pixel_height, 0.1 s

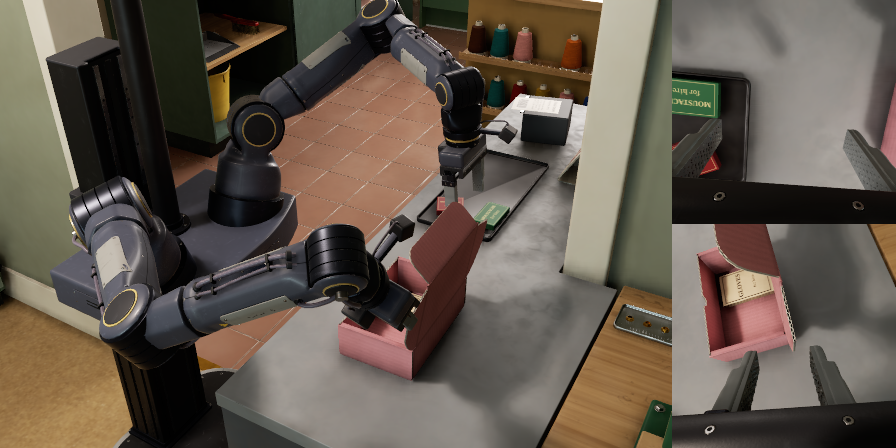R 52 694 831, 32 79 52, 75 12 -65, 45. L 217 766 1247, 9 99 -6, -53 0 -85, 108. Base. Camera 888, -2 55 84, 100 4 0

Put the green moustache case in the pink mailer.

R393311195500500500500 L480188112500501500500 B500500500
